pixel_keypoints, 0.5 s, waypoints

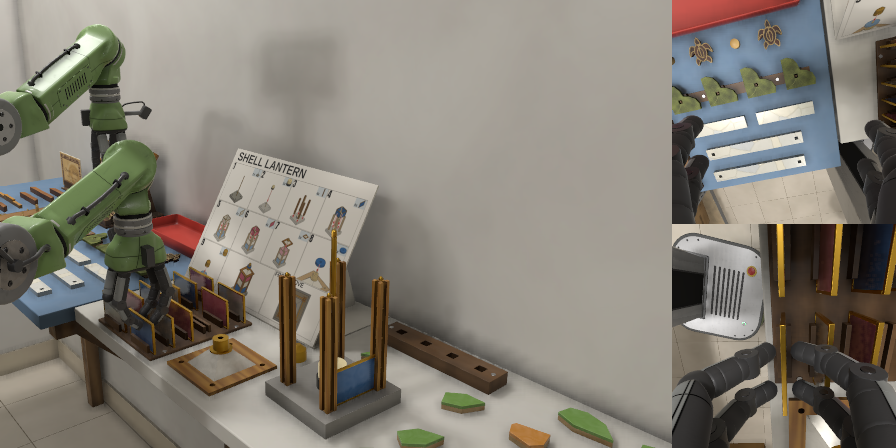R -328 154 1152, -1 95 30, 74 -19 64, 12, tips 18 -14 146, 18 14 146, -18 15 147, -18 -14 146. L -467 -106 1431, -1 95 30, 47 27 -84, 126, tips 18 74 147, 18 -74 147, -18 -74 147, -18 74 147. Base. Camera 561, 1 -95 -30

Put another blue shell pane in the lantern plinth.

R300535500300638502312632498t500504500i500495500m500494499r500504500 L272337500 B500500500
